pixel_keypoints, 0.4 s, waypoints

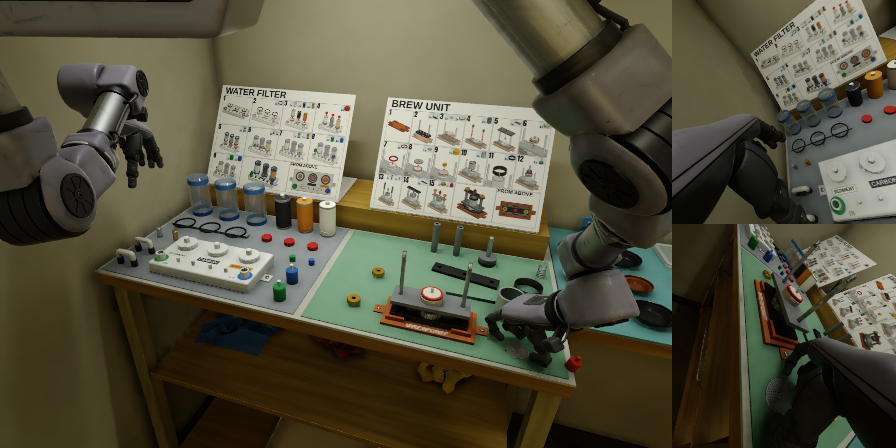R 334 229 788, 12 82 56, -53 -42 74, 32, tips 15 14 109, 24 79 110, 5 43 74, -11 40 66, -27 38 59. L -410 -111 917, -1 88 47, -3 47 -88, 96, tips 15 12 123, 26 -105 124, 5 -106 125, -16 -106 122, -40 -102 103. Base. Camera 569, 1 -88 -47

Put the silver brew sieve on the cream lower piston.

R687617502689697505669675498t500506500i499494500m500500500r500500499l500500500 L297338500 B500500500
